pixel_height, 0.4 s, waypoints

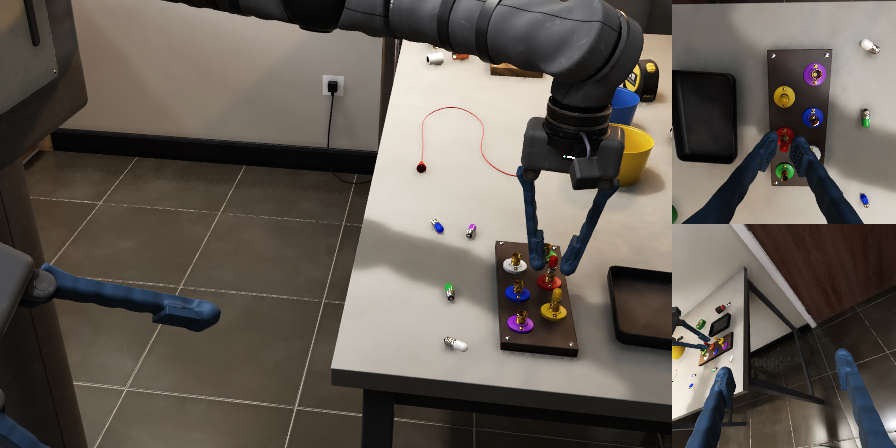R -108 376 370, 79 60 11, -19 42 -89, 124. L 256 497 732, 2 100 -1, -95 2 31, 16. Camera 547, 1 53 85, 100 -1 0

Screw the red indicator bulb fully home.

L553256049500500500484
